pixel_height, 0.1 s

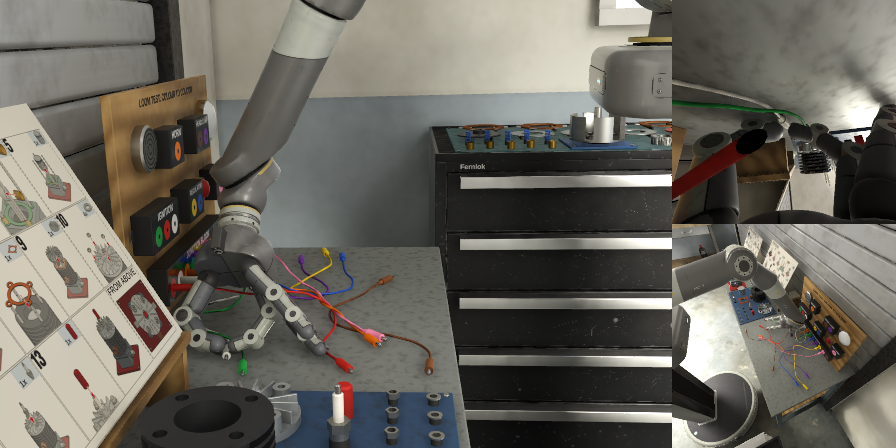R -160 402 930, -7 75 -66, 96 -12 -24, 5, tips 0 -13 158, 30 122 160, 0 15 160, -30 125 157. Base. Camera 411, -1 24 97, 100 3 0

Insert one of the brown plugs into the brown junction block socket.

R223349011500500500495t500501498i500499500m500494498r500494505 B500500500
